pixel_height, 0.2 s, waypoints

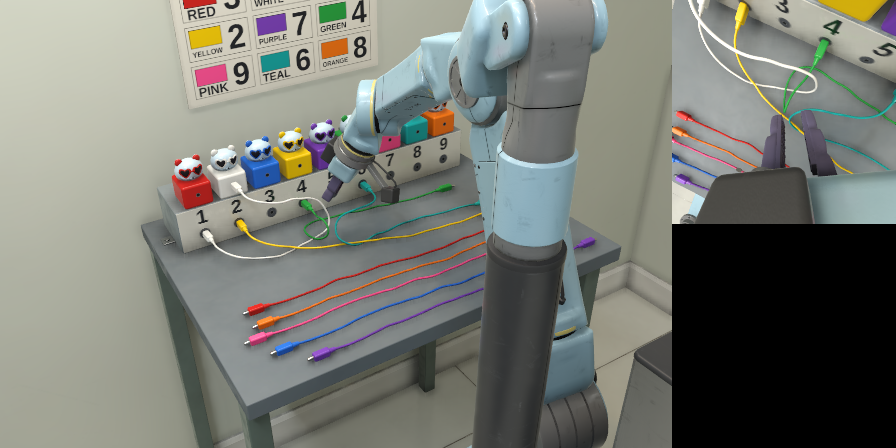R -40 558 1013, -45 87 22, 43 -1 90, 18. Base. Camera 666, -3 52 85, 100 5 0

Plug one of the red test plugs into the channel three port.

R313207106499476501500 B500500500
